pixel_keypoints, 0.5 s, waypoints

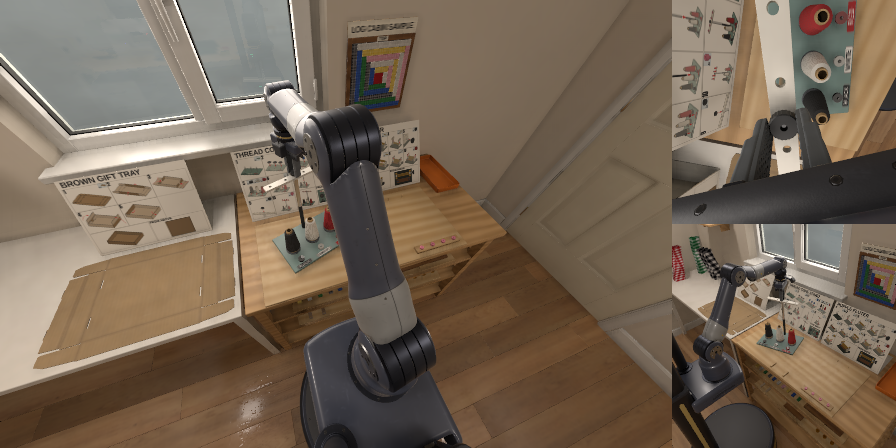R -138 -173 732, 0 63 78, 75 51 -41, 25. Base. Camera 1533, 0 -63 -78

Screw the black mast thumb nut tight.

R451369500459415503456425498
